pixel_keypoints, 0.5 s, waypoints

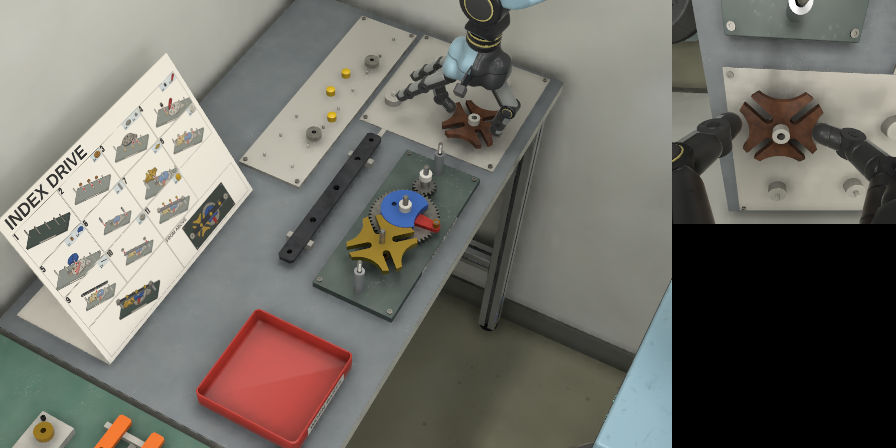R 245 -201 1855, -3 62 78, -87 -40 29, 70, tips 0 -56 176, 30 124 157, 0 38 166, -30 125 157. Base. Camera 1371, 0 -63 -78

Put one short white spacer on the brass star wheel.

R646257512654339514621319510t500520483i500500500m500495494r500500500 B500500500
